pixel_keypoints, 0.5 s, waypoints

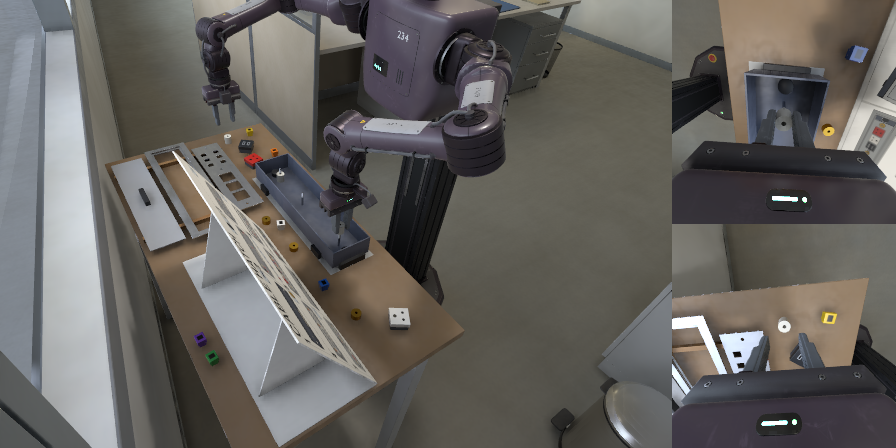R -375 -354 1419, -6 72 69, 84 -34 43, 42. L 13 6 1080, -6 73 68, -83 34 -44, 23. Base. Camera 830, 6 -73 -69

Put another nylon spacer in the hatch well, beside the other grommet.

R384293500 L507455509501510513507505504 B500500500
